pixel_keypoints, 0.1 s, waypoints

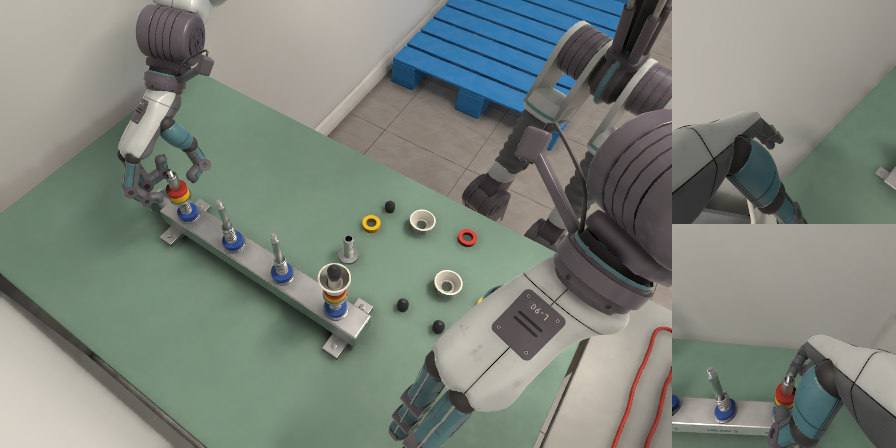R -273 -57 845, 28 77 58, -76 54 -35, 30, tips 24 24 134, 25 92 135, 9 55 88. L 119 150 464, 2 55 83, 77 -54 35, 119, tips 21 13 152, 30 -130 154, 6 -130 154. Base. Camera 794, -2 -55 -83

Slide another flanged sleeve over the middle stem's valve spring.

R301318452349407455326427457t500503500i500498500m500499505 L655666500 B500500499
